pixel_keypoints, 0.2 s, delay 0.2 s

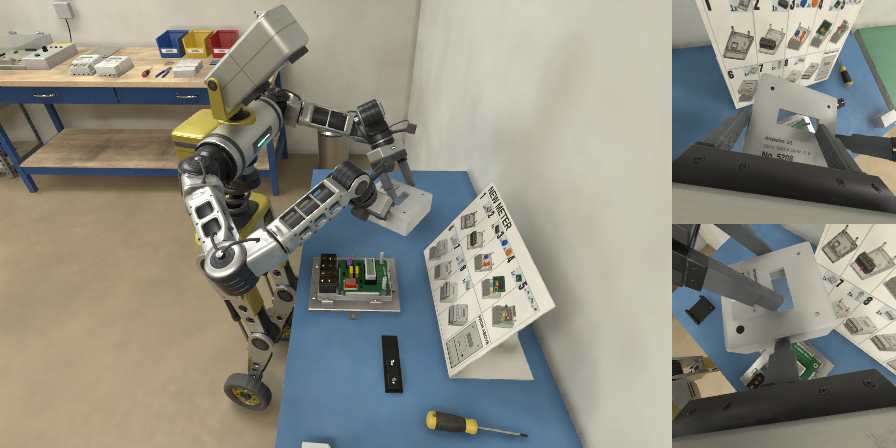R 107 -24 988, 38 32 87, 78 40 -48, 0. L 172 -92 1043, 40 91 11, -59 35 -73, 93. Base. Camera 1737, 0 -77 -64

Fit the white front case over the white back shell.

R507476460516496470523499473 L511396464527469467541448473 B500500500
